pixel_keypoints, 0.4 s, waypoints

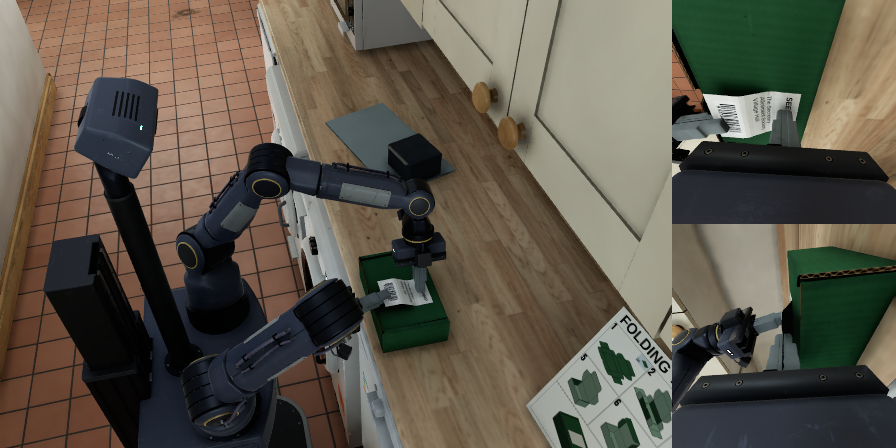R 108 162 1371, 89 -34 29, 4 72 70, 0. L 191 140 1392, 10 87 48, 98 -17 11, 0. Base. Camera 1164, -5 -72 -69

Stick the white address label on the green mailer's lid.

R498636499547599496546612503 L581526504588591504577593503 B500500500
